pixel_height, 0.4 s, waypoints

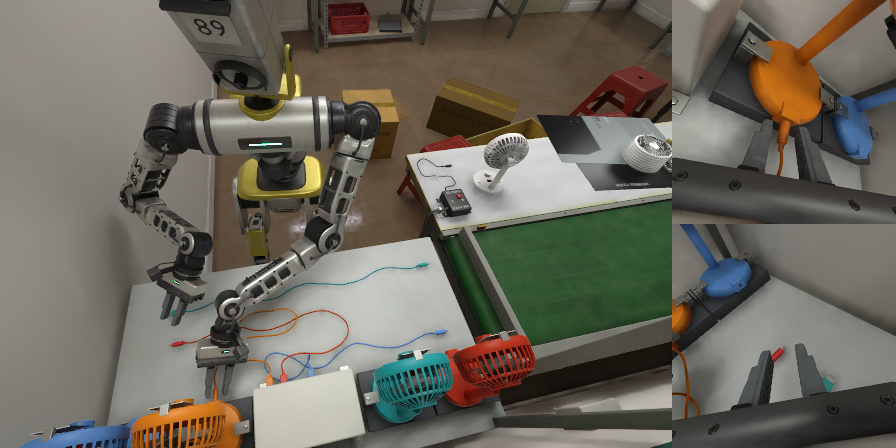R -408 798 232, -36 61 -71, -89 0 45, 27. L -265 832 69, -15 58 -80, -86 -47 -18, 27. Base. Camera 885, 2 83 55, 100 -2 0

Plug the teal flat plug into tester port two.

R173310076501527498500 L228367096503492491500 B500500500
